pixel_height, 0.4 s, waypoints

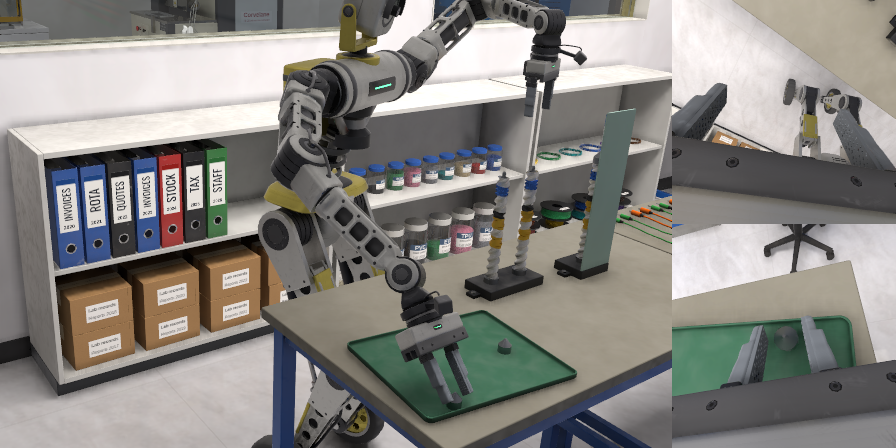R 226 709 1101, 40 74 -53, -80 0 -60, 36. L 522 409 1929, 0 100 0, -56 0 -83, 110. Base. Camera 741, 2 36 93, 100 -4 0

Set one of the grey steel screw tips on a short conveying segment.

R454396022 L537107332 B500500500
